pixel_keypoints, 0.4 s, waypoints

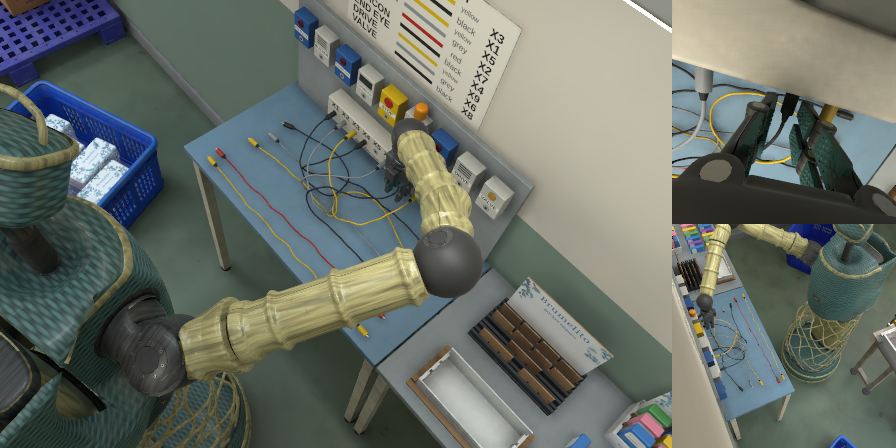R 167 -95 1551, -2 47 88, 64 68 -35, 27. Base. Camera 2272, 6 -49 -87

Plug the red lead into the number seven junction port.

R559406480548436481559453481 B500500500
